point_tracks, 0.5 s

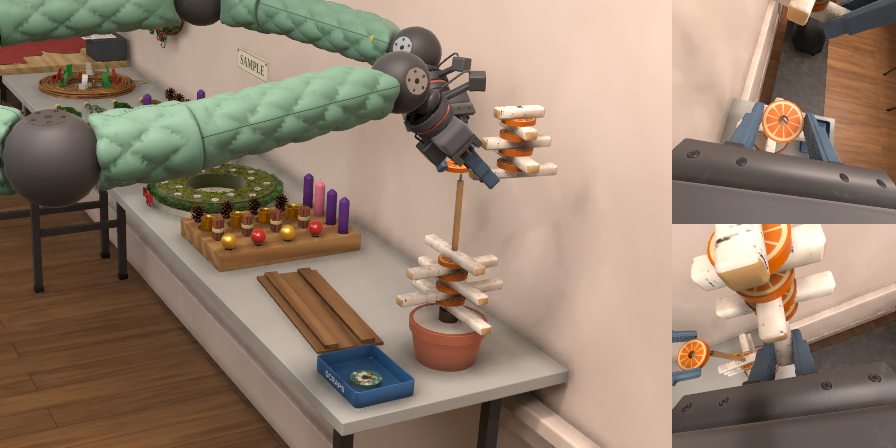R 223 -72 1670, 64 61 46, 30 35 -89, 20. L 196 -102 1816, 30 90 -33, -88 13 -45, 50. Camera 1628, 4 -93 -35
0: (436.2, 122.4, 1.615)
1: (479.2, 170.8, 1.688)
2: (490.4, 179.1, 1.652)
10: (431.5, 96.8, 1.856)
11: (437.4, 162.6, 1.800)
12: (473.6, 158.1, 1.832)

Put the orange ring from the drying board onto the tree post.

0: (435.8, 121.7, 1.616)
1: (481.6, 172.0, 1.680)
2: (487.3, 176.1, 1.662)
10: (434.9, 114.1, 1.853)
11: (441.5, 180.4, 1.798)
12: (476.9, 175.6, 1.829)
